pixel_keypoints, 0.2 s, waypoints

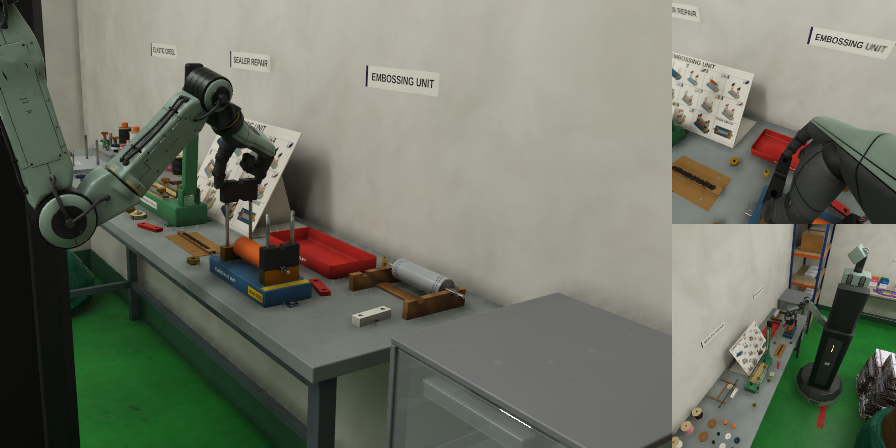R -204 -95 1545, -26 78 57, 82 -13 56, 49, tips 21 9 149, 21 101 150, 8 54 76, -13 51 67. Base. Camera 534, 3 -96 -26

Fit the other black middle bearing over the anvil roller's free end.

R415365501392438503415434498t503542492i504458491m500500500r500500500 B500500500
